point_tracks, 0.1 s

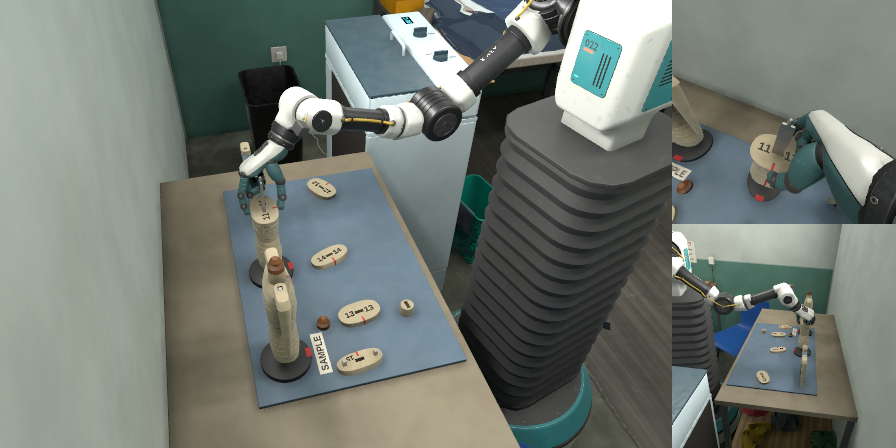R -155 -38 1171, 9 93 34, -97 16 -19, 37, tips 15 11 124, 15 82 125, 6 45 62, -10 42 56, -22 42 51. Base. Camera 979, 0 -73 -68
0: (254.4, 150.0, 1.130)
1: (275.5, 203.2, 1.177)
2: (248.9, 207.4, 1.166)
3: (0.015, 0.011, 0.124)
4: (0.015, 0.082, 0.125)
5: (0.006, 0.045, 0.062)
6: (-0.010, 0.042, 0.056)
7: (-0.022, 0.042, 0.051)
base: (0.000, 0.000, 0.000)

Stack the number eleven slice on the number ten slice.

0: (253.8, 140.8, 1.136)
1: (276.2, 193.8, 1.184)
2: (246.9, 198.4, 1.171)
3: (0.015, 0.006, 0.124)
4: (0.015, 0.088, 0.125)
5: (0.006, 0.045, 0.064)
6: (-0.010, 0.042, 0.057)
7: (-0.021, 0.041, 0.052)
